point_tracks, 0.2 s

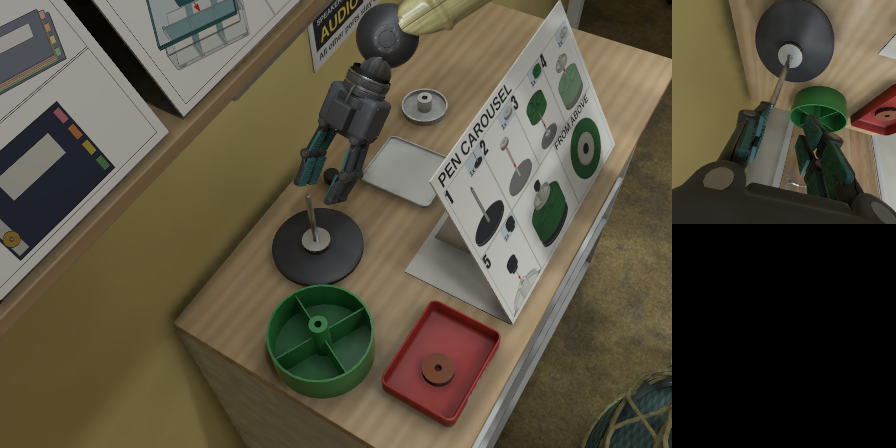R -18 -61 1048, -39 85 36, 78 51 -37, 44. Camera 1001, -9 -57 -81
0: (354.7, 108.4, 1.006)
1: (306.3, 171.4, 1.060)
2: (339.6, 192.3, 1.037)

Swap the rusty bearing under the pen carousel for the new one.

0: (348.2, 112.4, 0.990)
1: (303.6, 178.8, 1.046)
2: (340.5, 197.2, 1.028)
